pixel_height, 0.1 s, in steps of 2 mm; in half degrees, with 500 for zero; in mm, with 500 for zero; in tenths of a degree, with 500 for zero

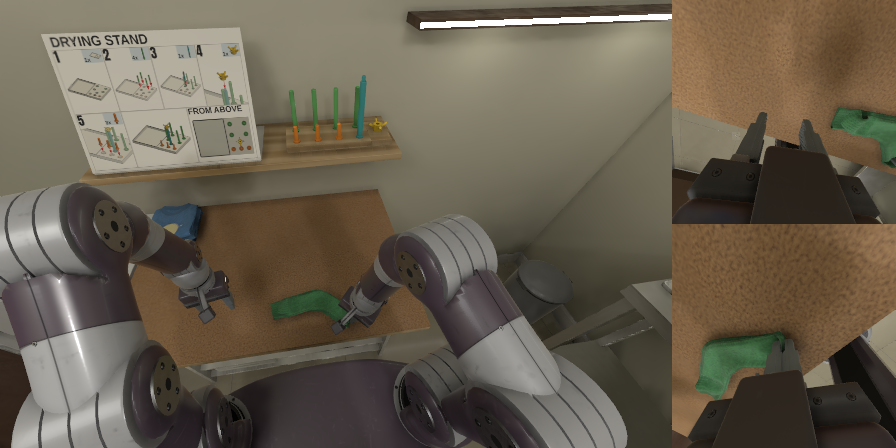R 44 723 288, -16 98 12, 81 20 -56, 5. L -302 639 281, 0 100 1, 94 0 33, 47. Base. Camera 1537, 0 75 66, 100 0 0

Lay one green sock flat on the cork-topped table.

R349314410498500497501 L219305449500500500500 B500500500
